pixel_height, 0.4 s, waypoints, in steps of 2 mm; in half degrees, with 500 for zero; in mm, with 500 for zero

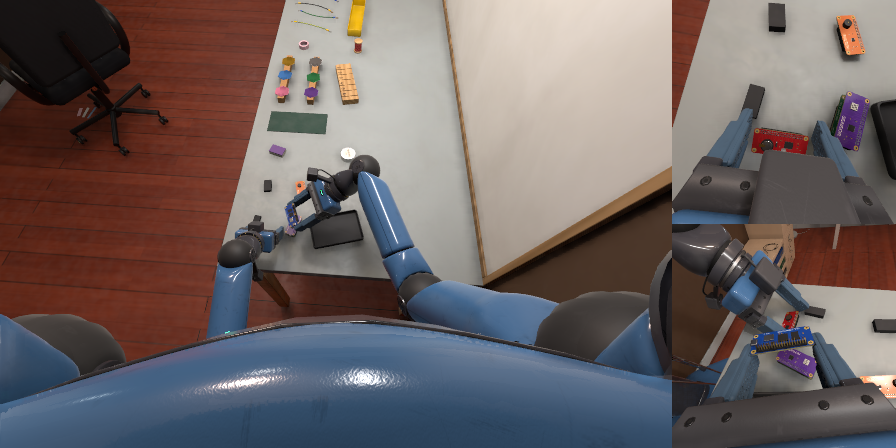R -106 709 367, -78 57 -25, -31 0 95, 64. L -203 786 358, 7 77 63, 99 0 -10, 74. Camera 1585, 0 90 43, 100 0 0

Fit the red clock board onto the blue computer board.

R296215438500500500486 L265230400500500500476
